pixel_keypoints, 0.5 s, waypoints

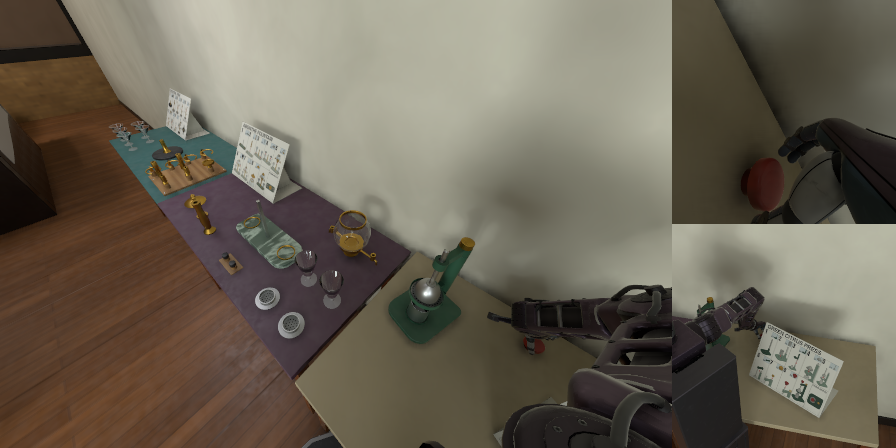R 552 322 648, 30 88 35, 74 -45 49, 60, tips 13 2 104, 20 74 105, 6 76 105, -8 34 56, -18 33 49. Base. Head -14 43. Camera 717, 0 -73 -68

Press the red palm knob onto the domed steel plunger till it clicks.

R694626514692687521699664506t500509500i500489500m500490500r500500500l500500499 B500500500
